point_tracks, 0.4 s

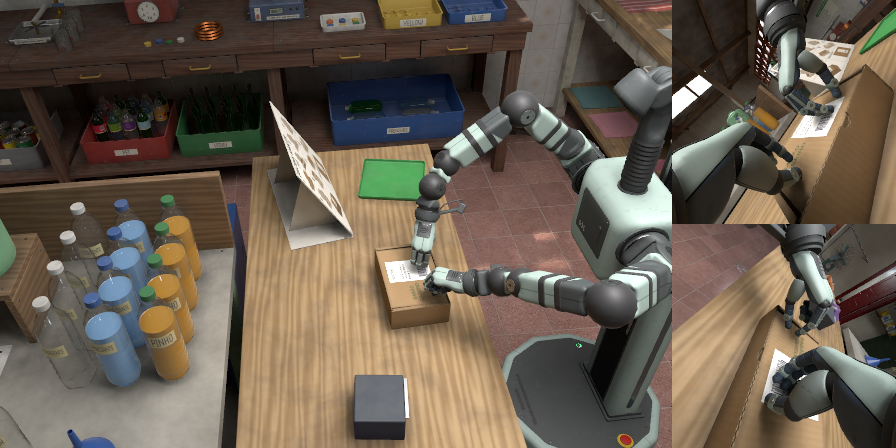R 236 95 1653, 2 68 74, -28 71 -65, 15, tips 13 26 104, 19 52 105, 3 53 105, -11 53 102. L 242 167 1566, -39 55 74, 83 56 2, 3, tips 13 -29 104, 13 -52 105, 5 -37 62, -8 -34 56. Base. Camera 2069, -5 -75 -65
0: (427.3, 228.5, 1.565)
1: (424.3, 253.8, 1.665)
2: (421.9, 263.4, 1.642)
3: (0.013, 0.026, 0.104)
4: (0.019, 0.052, 0.105)
5: (0.003, 0.053, 0.105)
6: (-0.011, 0.053, 0.102)
10: (455.6, 265.4, 1.477)
11: (434.1, 291.4, 1.566)
12: (426.6, 286.3, 1.566)
13: (0.013, -0.029, 0.104)
14: (0.013, -0.052, 0.105)
15: (0.005, -0.037, 0.062)
16: (-0.008, -0.034, 0.056)
base: (0.000, 0.000, 0.000)

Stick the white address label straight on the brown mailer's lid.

0: (413.6, 230.6, 1.571)
1: (411.6, 255.4, 1.671)
2: (409.0, 265.1, 1.649)
4: (0.018, 0.052, 0.105)
5: (0.003, 0.054, 0.105)
10: (455.1, 268.2, 1.482)
11: (437.2, 296.4, 1.571)
12: (423.6, 287.3, 1.570)
13: (0.010, -0.011, 0.106)
15: (0.005, -0.036, 0.062)
